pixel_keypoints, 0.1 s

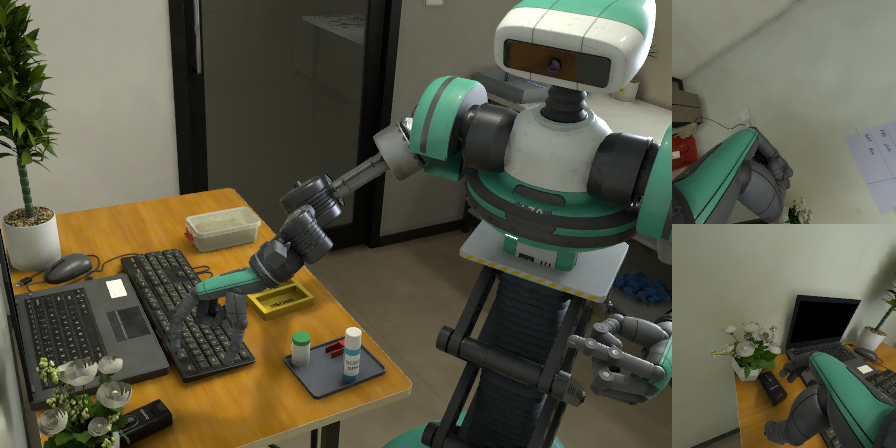R -193 182 963, -25 97 2, -96 -25 12, 64, tips 15 8 124, 24 86 126, 6 86 125, -10 40 66, -21 39 60. L 268 132 728, -98 -22 1, 15 -63 76, 0, tips 21 -44 80, 17 -47 124, 6 -44 74, -10 -41 66, -22 -38 60. Base. Camera 760, 5 -89 -45

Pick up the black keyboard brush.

R377583508377711507332683518t500500500i500500500m500500500r499500500l500500500 L844712500t500500500i500499500m500500500r500500500l500500500 B500500500
